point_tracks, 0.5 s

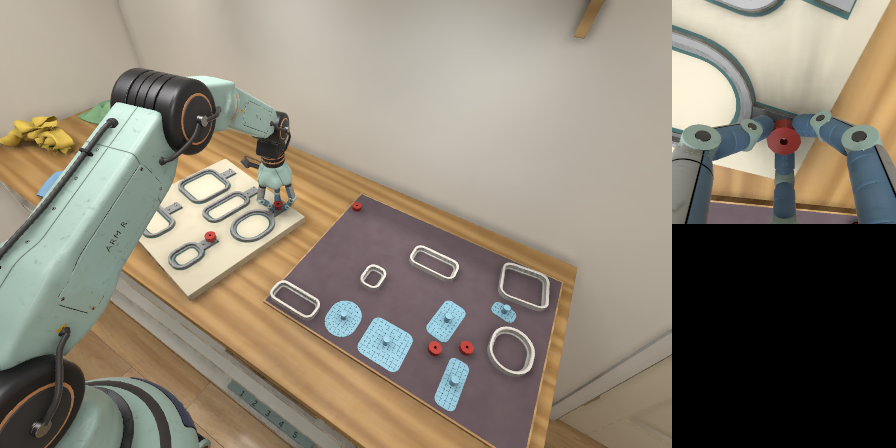R -166 -57 989, -5 69 72, 81 -40 43, 20, tips 0 -18 146, 16 7 146, -16 10 146. Base. Camera 1551, 4 -69 -72
0: (273.4, 169.7, 0.902)
1: (270.7, 205.9, 0.980)
2: (283.1, 200.6, 0.998)
3: (0.000, -0.018, 0.146)
4: (0.016, 0.007, 0.146)
5: (-0.016, 0.010, 0.146)
base: (0.000, 0.000, 0.000)

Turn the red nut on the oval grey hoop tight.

0: (273.3, 169.6, 0.901)
1: (272.6, 204.4, 0.983)
2: (281.2, 201.9, 0.992)
3: (0.000, -0.003, 0.138)
4: (-0.006, 0.000, 0.134)
5: (0.002, -0.004, 0.134)
